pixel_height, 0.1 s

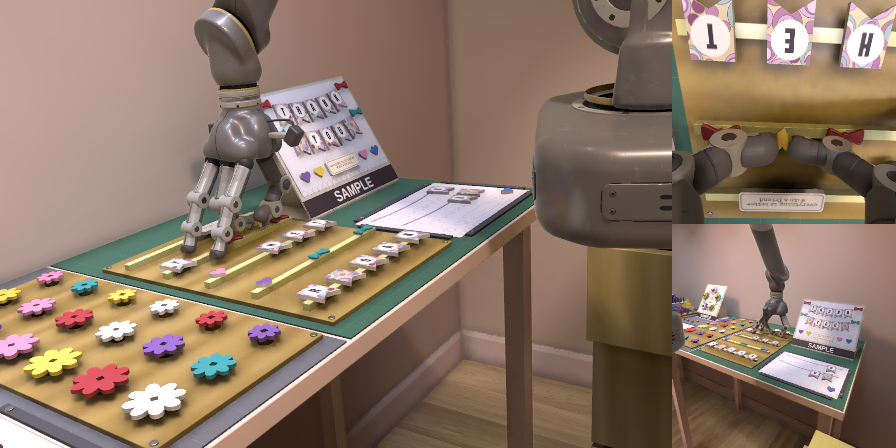R -150 303 1002, -2 100 -2, -59 -3 -81, 7, tips 0 -17 157, 30 106 171, 0 13 159, -30 103 172. Camera 321, -3 30 95, 100 9 0

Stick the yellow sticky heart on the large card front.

R253224018500500500493t500501500i500496502m500498500r500495502
